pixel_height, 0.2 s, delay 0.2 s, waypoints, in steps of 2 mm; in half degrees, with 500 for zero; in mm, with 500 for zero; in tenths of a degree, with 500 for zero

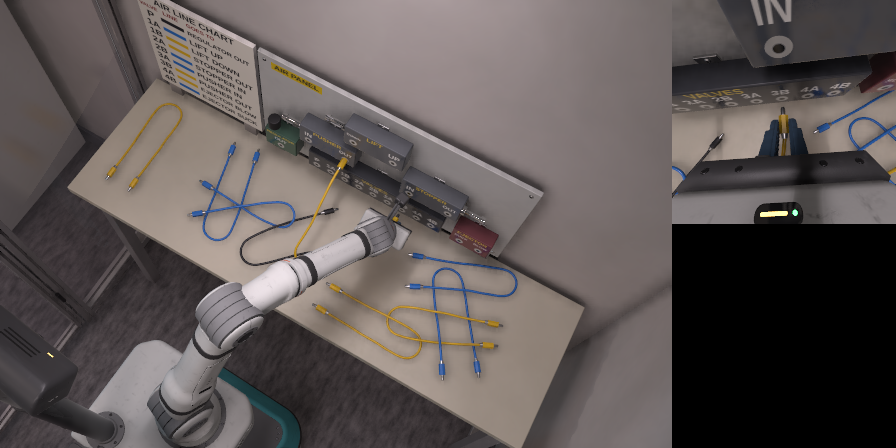R 197 1554 653, 29 82 49, 85 0 -52, 13. Base. Camera 2536, 4 92 39, 100 -4 0

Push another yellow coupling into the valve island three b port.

R392223489500499500487 B501500500
